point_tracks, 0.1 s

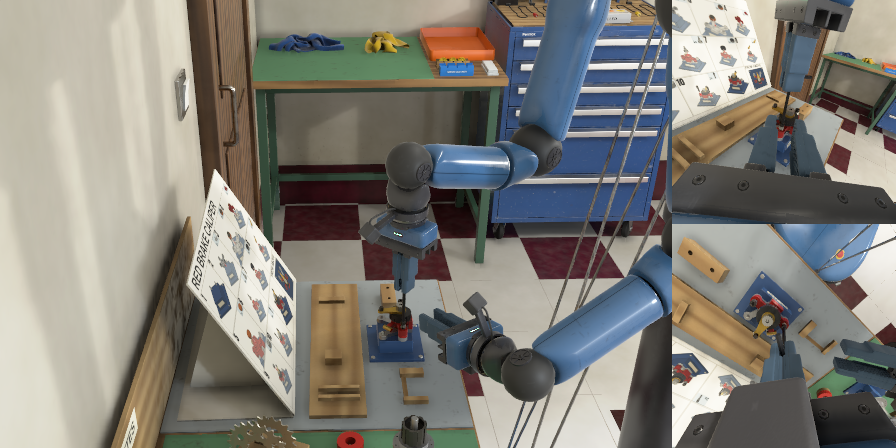R 119 102 1356, 1 88 47, 79 28 -54, 4. L 162 162 1300, -51 -24 83, 86 -25 45, 20. Base. Camera 881, -1 -88 -47
0: (405.8, 220.9, 1.300)
1: (397.7, 279.6, 1.363)
2: (409.4, 284.1, 1.350)
10: (479.4, 346.9, 1.201)
11: (441.4, 316.4, 1.309)
12: (422.5, 323.6, 1.292)
base: (0.000, 0.000, 0.000)

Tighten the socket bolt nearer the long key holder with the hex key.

0: (405.9, 221.1, 1.300)
1: (398.7, 280.2, 1.361)
2: (408.5, 283.8, 1.351)
10: (479.4, 346.9, 1.201)
11: (441.4, 316.4, 1.309)
12: (422.4, 323.6, 1.292)
